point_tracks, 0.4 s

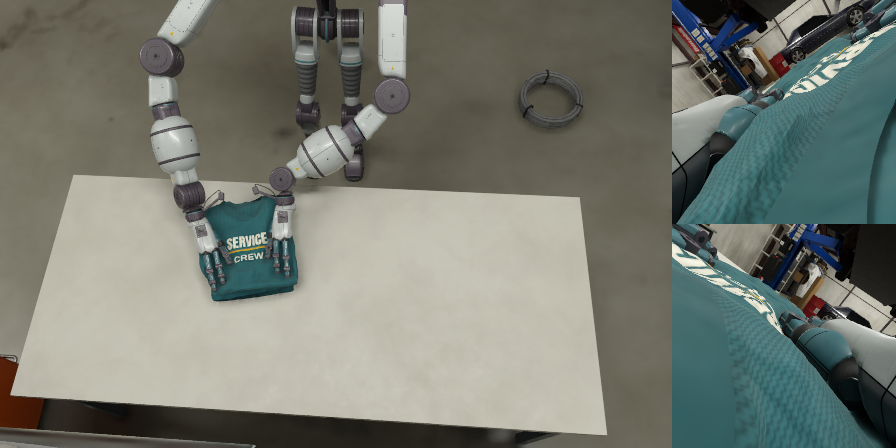R -405 133 2010, 13 72 68, 24 64 -73, 36, tips 72 128 92, 38 178 118, 6 190 126. L -177 93 2020, 6 73 68, -5 -67 74, 34, tips 67 -130 92, 38 -178 116, 6 -190 126. Base. Camera 2638, -3 -42 -91
0: (206.2, 237.2, 1.928)
1: (215.4, 256.3, 2.031)
2: (216.9, 267.7, 1.990)
3: (0.072, 0.128, 0.092)
4: (0.038, 0.178, 0.118)
5: (0.006, 0.190, 0.126)
10: (278.9, 224.6, 1.939)
11: (283.4, 244.7, 2.040)
12: (283.2, 255.8, 2.000)
13: (0.067, -0.130, 0.092)
14: (0.038, -0.178, 0.116)
15: (0.006, -0.190, 0.126)
base: (0.000, 0.000, 0.000)

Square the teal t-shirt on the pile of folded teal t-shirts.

0: (205.8, 236.8, 1.920)
1: (215.0, 256.0, 2.022)
2: (216.4, 267.0, 1.984)
3: (0.073, 0.128, 0.092)
4: (0.038, 0.175, 0.121)
5: (0.007, 0.188, 0.128)
10: (278.6, 224.0, 1.931)
11: (283.2, 244.1, 2.032)
12: (283.0, 255.2, 1.993)
13: (0.068, -0.129, 0.092)
14: (0.038, -0.176, 0.118)
15: (0.007, -0.189, 0.128)
